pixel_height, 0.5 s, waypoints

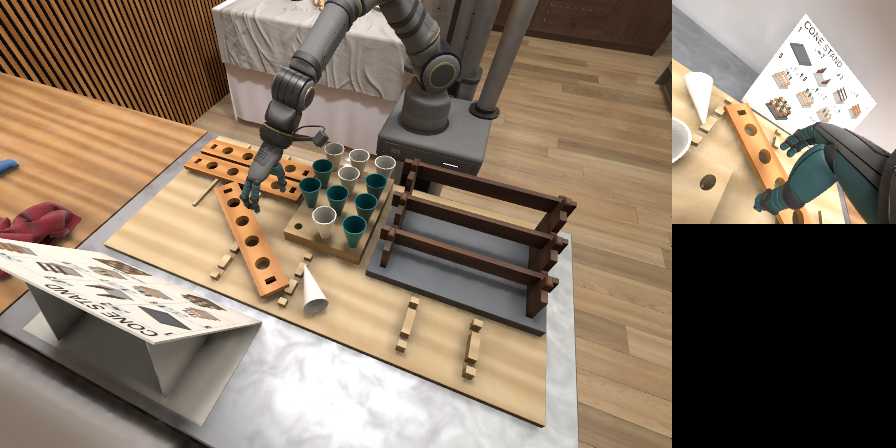R -135 501 492, 1 100 1, -67 1 -74, 61, tips 13 3 105, 18 77 106, 3 76 106. Base. Camera 636, 1 77 64, 100 -1 0

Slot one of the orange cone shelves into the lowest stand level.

R243221071500539500508t500495500i500504500m500504500
